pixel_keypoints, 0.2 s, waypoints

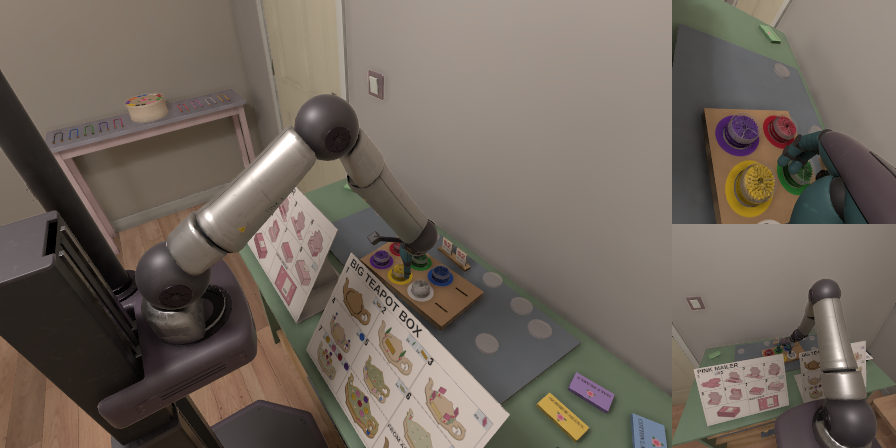R 199 113 1001, 7 78 63, 14 -63 76, 61, tips 15 9 125, 24 85 125, 6 85 125, -10 40 65, -22 40 57. Base. Camera 816, -7 -78 -62

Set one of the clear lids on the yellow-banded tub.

R593525446589594445588557455t500498500i500502500m500502500r500500501l501500502 B500500500
